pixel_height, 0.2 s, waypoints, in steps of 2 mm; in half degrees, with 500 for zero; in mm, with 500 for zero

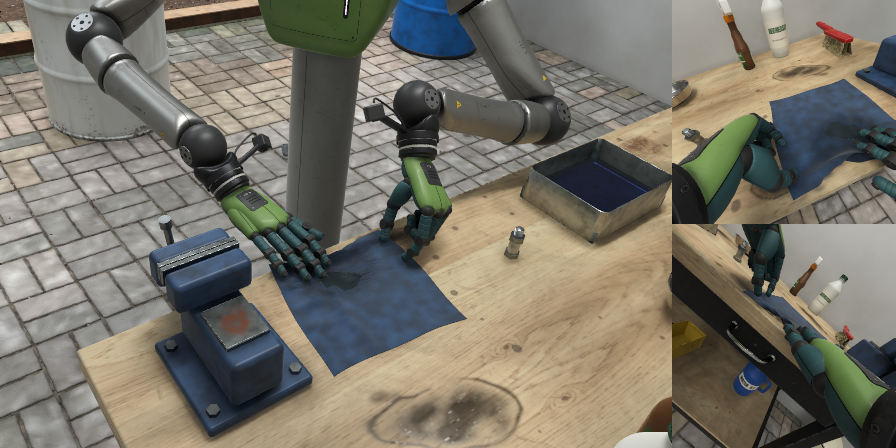R -30 663 731, 25 94 -22, 71 -33 -63, 29, tips 56 104 74, 27 142 97, 3 154 101, -18 145 98, -40 123 85. L 148 603 730, -34 91 -24, -57 1 82, 23, tips 16 -21 125, 15 -74 125, 6 -44 74, -10 -40 66, -21 -39 60. Camera 1518, 5 62 79, 100 -9 0

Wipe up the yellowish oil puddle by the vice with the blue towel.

R281262424503498503485t499500500i501499501m505489512r501497502l500500500 L396241456500499499504t494505500i499499501m500500501r500500500l501500499
